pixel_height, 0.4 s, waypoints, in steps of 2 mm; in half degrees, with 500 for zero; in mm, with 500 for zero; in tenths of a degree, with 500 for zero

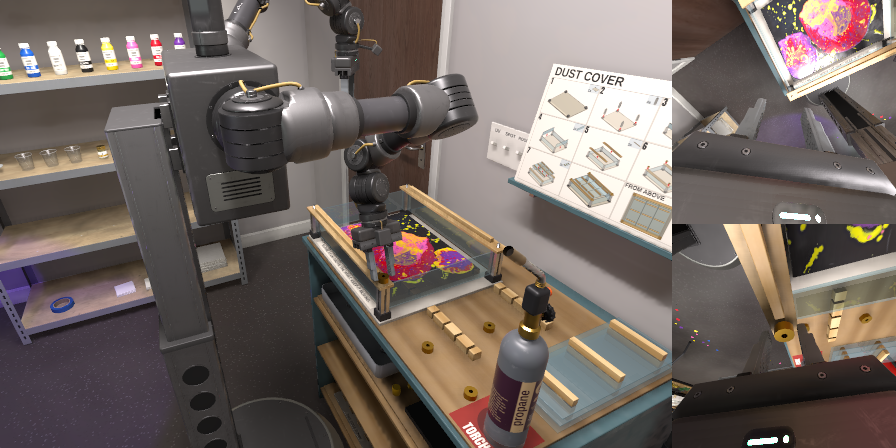R 93 605 852, 14 94 -32, 91 0 41, 36. L 27 284 1299, 0 100 0, -27 0 -96, 50. Base. Camera 1588, -2 48 88, 100 3 0

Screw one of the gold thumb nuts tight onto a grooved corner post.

R382268497511470506500 L347097652 B500500500
